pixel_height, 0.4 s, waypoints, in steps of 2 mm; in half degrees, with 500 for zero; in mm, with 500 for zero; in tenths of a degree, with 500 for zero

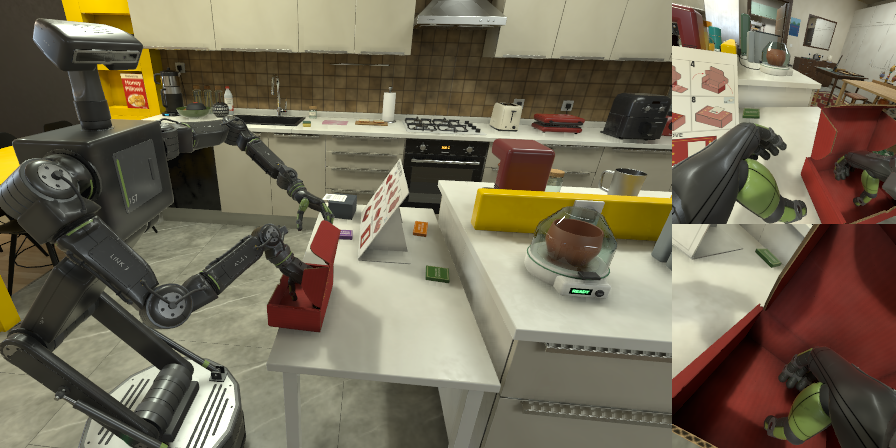R -72 637 836, -1 100 -1, 99 1 -13, 46, tips 16 13 125, 21 75 125, 4 74 125, -12 77 121, -27 80 109. L -63 502 1036, 1 67 -74, -99 13 11, 72, tips 15 -4 125, 21 -91 126, 4 -91 125, -13 -91 122, -28 -93 108. Base. Camera 1394, 1 43 90, 100 -2 0

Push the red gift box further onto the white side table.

R319299378500500500501t499503500i500502500m500504501l500500500 L307224446530496482501t500501500i500500500m500500500r500500500l500500500 B500500500
